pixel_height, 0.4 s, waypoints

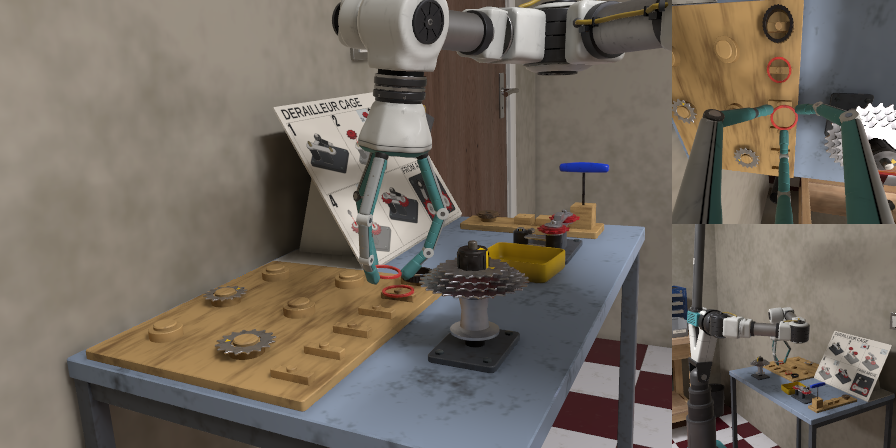R 42 245 781, -13 99 3, 49 9 -87, 39, tips 0 -25 199, 22 13 199, -23 14 199. Camera 322, -2 23 97, 100 7 0

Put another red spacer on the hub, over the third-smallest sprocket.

R438221144501500505485t500504499i494496498m505497498
